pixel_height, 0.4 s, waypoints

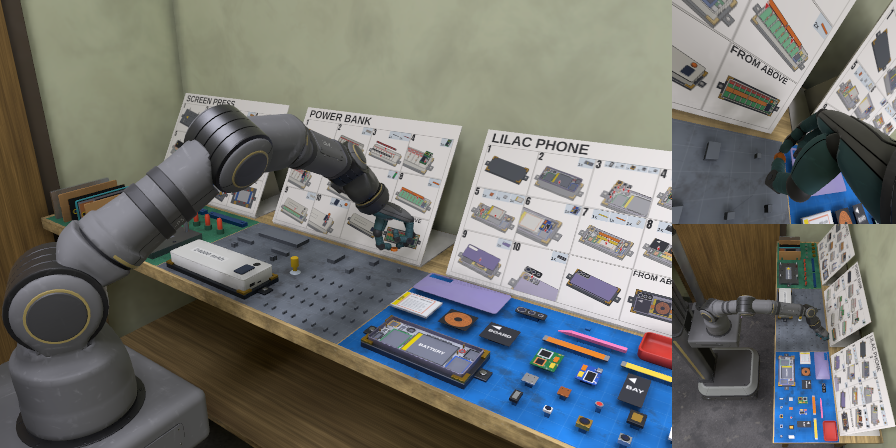R 108 442 968, 0 100 0, 96 0 29, 4, tips 15 26 90, 15 49 92, 5 36 57. Base. Camera 494, -1 37 93, 100 2 0

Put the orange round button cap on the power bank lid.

R315241077500500500496t501504499i500497499m500500499
